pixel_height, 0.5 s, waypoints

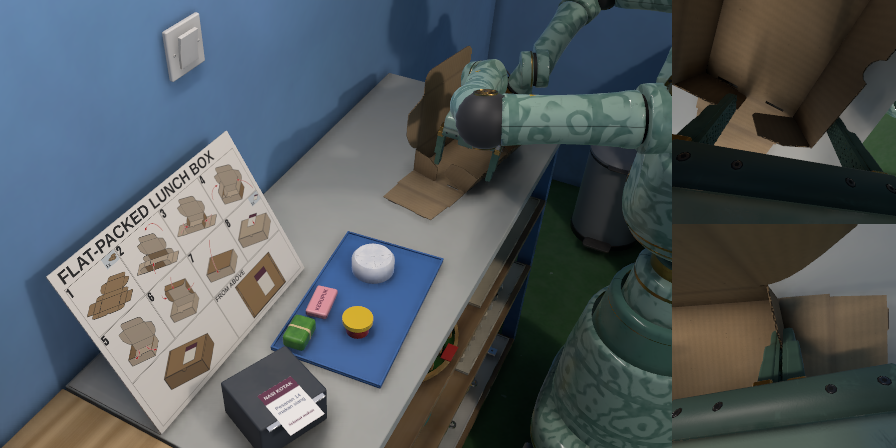R 341 948 1466, -38 90 22, 51 1 86, 1. L 270 916 1285, -8 100 4, 90 9 -42, 103. Base. Camera 971, 0 64 77, 100 0 0

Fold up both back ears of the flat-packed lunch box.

R482132021499499497515 L462166051499500497499 B500500500
